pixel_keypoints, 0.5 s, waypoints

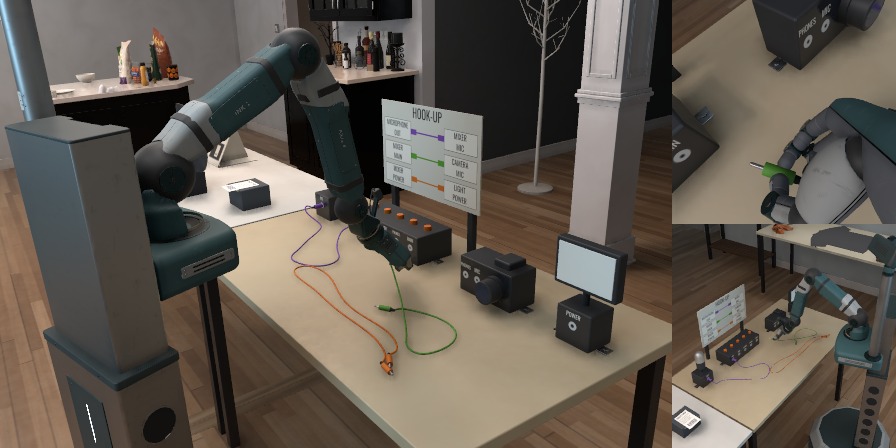R 144 94 1505, 6 37 93, 77 57 -28, 1, tips 18 35 106, 19 56 108, 7 45 62. Base. Camera 672, -6 -94 -35

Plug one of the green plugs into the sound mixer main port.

R555526549557540546559546547t501510495i501490494m500500500 B500500500
